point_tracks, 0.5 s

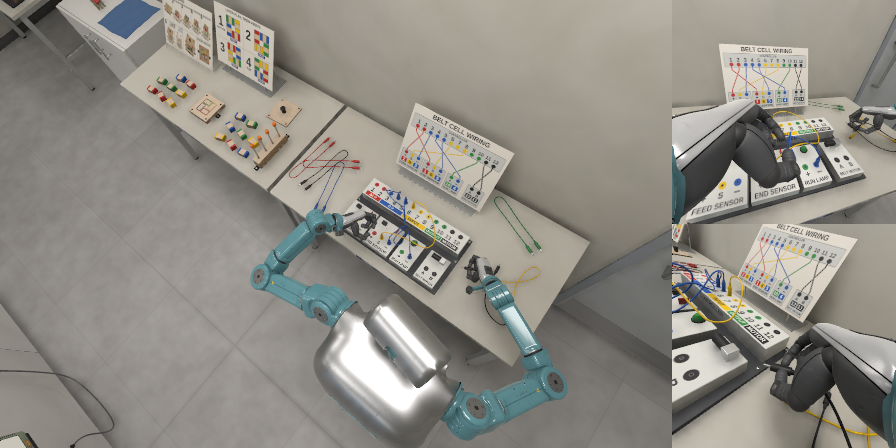R 507 171 1485, -24 17 96, 28 -93 23, 1, tips 18 35 106, 19 57 108, 6 45 63. L 133 31 1423, 67 61 42, -56 79 -26, 9, tips 18 -30 106, 18 -64 108, 6 -44 74. Base. Camera 2387, -13 -39 -91
0: (486.8, 265.8, 1.370)
1: (467.0, 270.4, 1.482)
2: (468.0, 265.1, 1.487)
3: (0.018, 0.035, 0.106)
4: (0.019, 0.057, 0.108)
5: (0.006, 0.045, 0.063)
10: (349.8, 211.0, 1.372)
11: (369.1, 234.5, 1.419)
12: (373.3, 228.2, 1.426)
13: (0.018, -0.030, 0.106)
14: (0.018, -0.064, 0.108)
15: (0.006, -0.044, 0.074)
base: (0.000, 0.000, 0.000)

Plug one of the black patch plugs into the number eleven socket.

0: (466.4, 240.5, 1.376)
1: (463.7, 249.5, 1.486)
2: (463.2, 244.4, 1.492)
3: (0.018, 0.042, 0.103)
4: (0.019, 0.050, 0.104)
10: (349.8, 211.0, 1.372)
11: (369.0, 234.6, 1.419)
12: (373.3, 228.2, 1.427)
